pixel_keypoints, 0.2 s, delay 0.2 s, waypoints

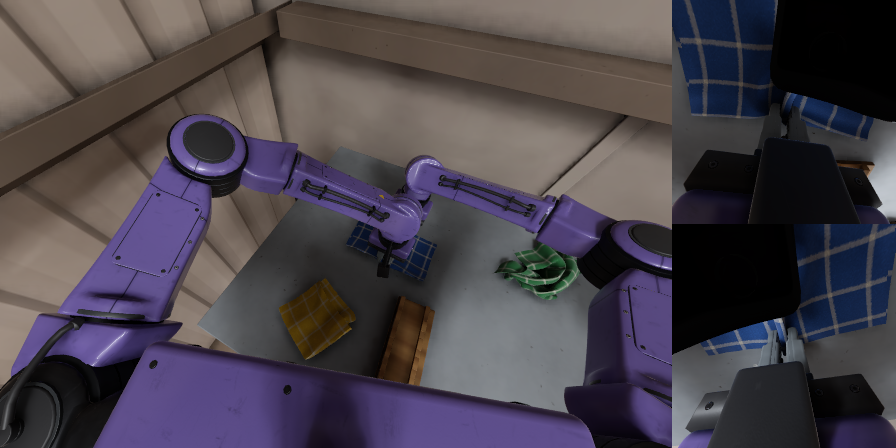R 190 11 698, -2 58 81, -86 -43 28, 12. L 132 91 644, 4 50 86, 86 43 -28, 12. Base. Head 9 56. Camera 601, 0 -56 -83

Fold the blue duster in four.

R575462497567506499560501496 L554517497551551498543545495 B501500500 E500499
